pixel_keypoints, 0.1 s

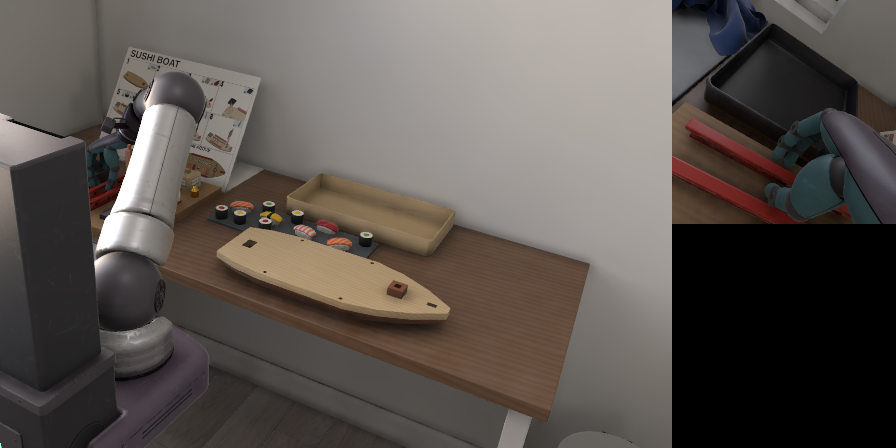R -542 -93 1536, -16 93 34, -90 -27 33, 25, tips 15 27 124, 24 67 125, 7 67 125, -10 40 66, -21 39 60. Base. Camera 721, 10 -88 -46

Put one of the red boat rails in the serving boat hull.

R269364500272441501261436499t500506500i500496500m500495500r500500500l500500500 B500500500
